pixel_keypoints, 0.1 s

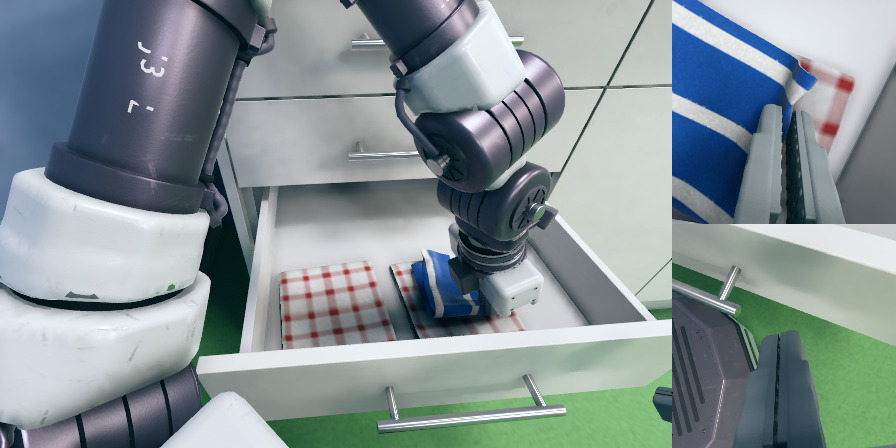R 303 170 313, -42 24 88, 77 -42 48, 0. L 216 116 453, 33 64 69, 25 64 -72, 6. Head 40 41. Camera 415, 0 -75 -66

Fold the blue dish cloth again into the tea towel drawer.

R927828501807775497816750504 L655549488666645471644602508 E500500
